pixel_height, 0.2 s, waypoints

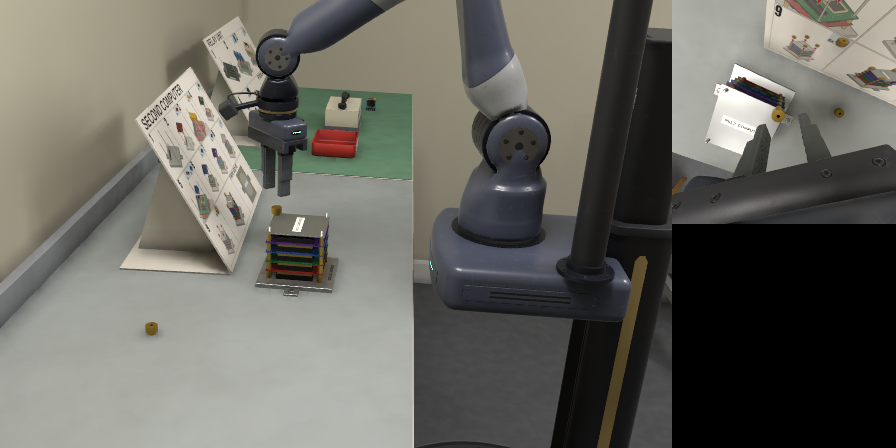R -82 462 1282, 0 100 0, -60 0 80, 35. Base. Camera 605, 2 38 92, 100 -4 0

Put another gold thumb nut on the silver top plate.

R276183141500456500500 B500500500
